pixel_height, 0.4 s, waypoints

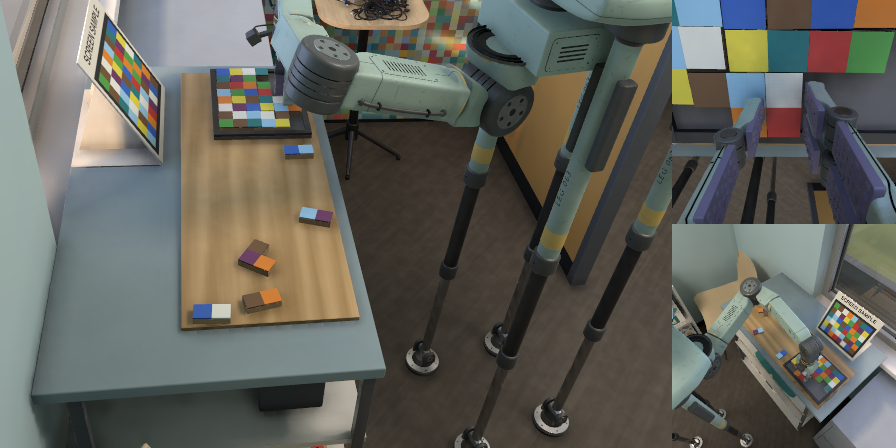R -32 826 1334, 0 100 0, -16 0 99, 31. Base. Camera 879, 6 66 75, 100 -9 0

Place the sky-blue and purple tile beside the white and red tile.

R286088059500500500511
